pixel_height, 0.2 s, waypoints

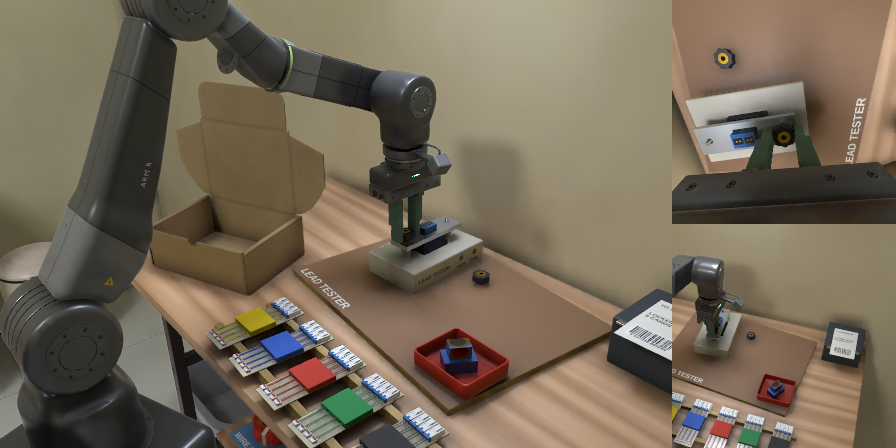R 91 477 951, 0 100 0, -82 0 -57, 25. Camera 573, -2 43 90, 100 5 0

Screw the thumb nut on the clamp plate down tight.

R405231095500506501490
